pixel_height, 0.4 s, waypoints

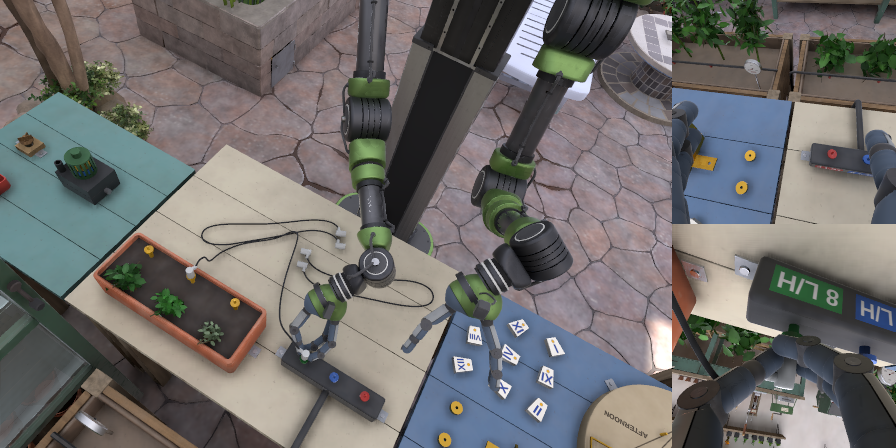R 65 924 281, -30 70 -65, 95 25 -17, 0, tips 0 -9 144, 12 0 144, -12 15 147. L 295 704 204, -22 63 -74, -91 14 39, 126, tips 0 75 145, 12 -74 147, -12 -74 147. Base. Camera 1006, 12 83 55, 99 -14 0

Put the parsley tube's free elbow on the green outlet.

R304349077500500500501t500505498i500498500m500492497 L450360302501501499500 B500500500
